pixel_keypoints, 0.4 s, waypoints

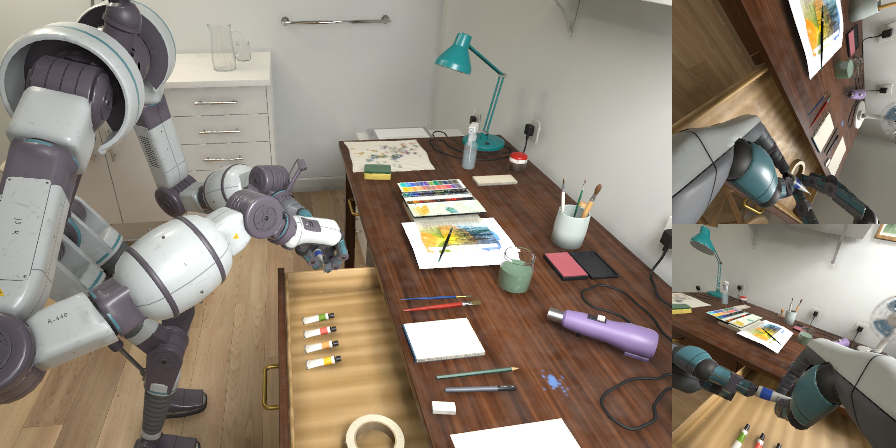R -31 84 1091, 6 65 76, 97 -22 11, 2, tips 21 45 153, 30 69 155, 5 67 154. L -49 58 1154, 22 48 -85, -52 -68 -52, 0, tips 21 -42 153, 24 -69 155, 9 -56 79. Camera 863, 0 -86 -51

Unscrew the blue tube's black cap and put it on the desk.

R480503502482555502488552501t502520493i499481492m501495498 L470497498479531502478538497t504488497i502510497m500500500
